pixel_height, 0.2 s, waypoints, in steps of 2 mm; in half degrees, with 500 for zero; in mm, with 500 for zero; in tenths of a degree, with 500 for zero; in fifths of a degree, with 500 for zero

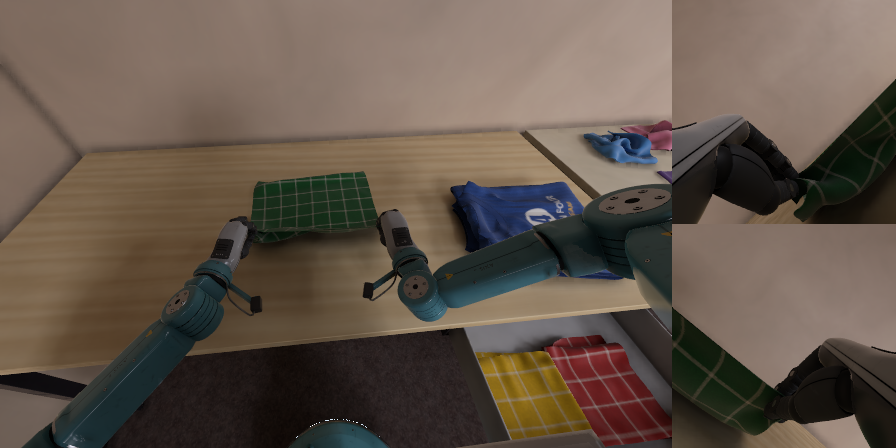R 111 464 403, -7 70 71, -7 -71 70, 0, tips 18 42 126, 22 52 126, 7 43 123. L -197 464 374, 6 70 71, -5 71 -70, 0, tips 13 -42 123, 19 -54 125, 4 -53 124. Base. Head -6 49. Camera 1329, 0 75 66, 100 0 0

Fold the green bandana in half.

R384249420497500500500t500532485i497477489m498496497 L251259419497500500501t505478490i500517492m500507496 B499500500
